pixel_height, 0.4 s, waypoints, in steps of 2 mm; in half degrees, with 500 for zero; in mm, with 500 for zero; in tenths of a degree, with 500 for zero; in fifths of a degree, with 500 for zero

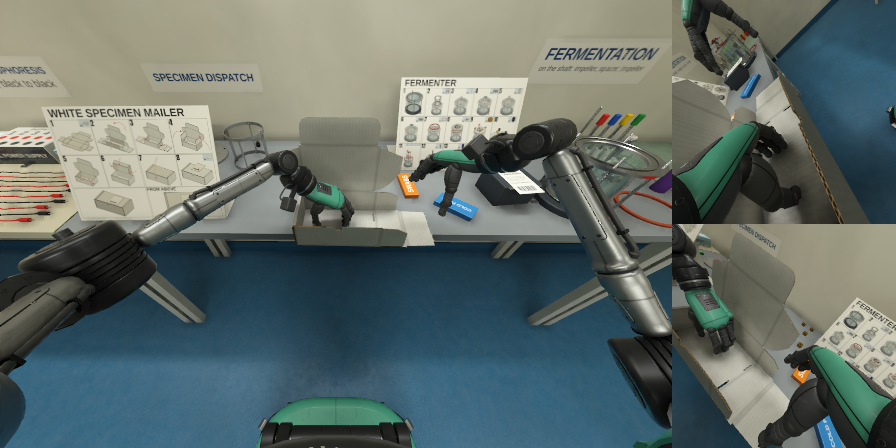R 214 332 410, -21 98 2, -33 -9 94, 96, tips 16 -12 123, 21 105 124, 4 106 126, -12 107 122, -28 104 102. L -13 460 433, 1 100 7, -100 1 -7, 58, tips 14 -11 124, 21 -84 125, 4 -84 126, -12 -85 122, -27 -84 111. Base. Head 0 40. Camera 1297, 0 73 68, 100 0 0

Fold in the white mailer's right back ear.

R426190459478494509500t500500500i500500500m500500500r500500500l500500500 L330225413499500499500t500501500i500502500m500500500r500500500l500496499 B501500500 E501497
